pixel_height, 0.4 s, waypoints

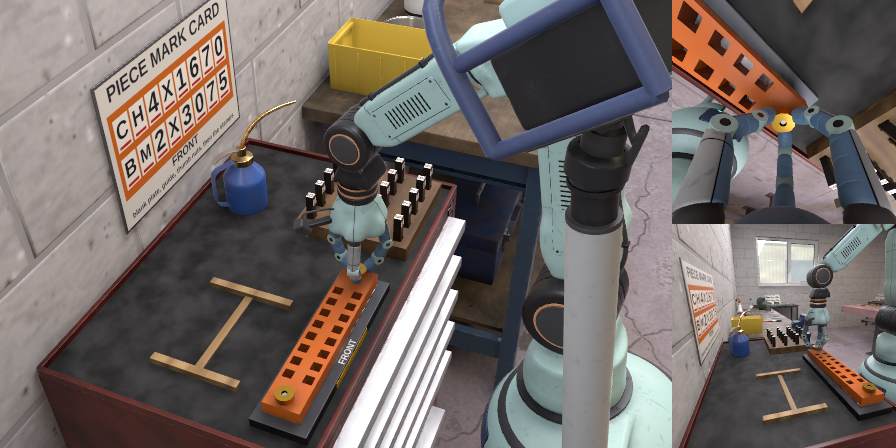R 16 870 944, 0 100 0, 16 0 99, 19, tips 0 -19 146, 14 9 146, -14 10 146. Base. Camera 933, -1 64 77, 100 2 0

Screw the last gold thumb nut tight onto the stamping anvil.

R357267064500551500485t500524487i475482481m525480479 B500500500
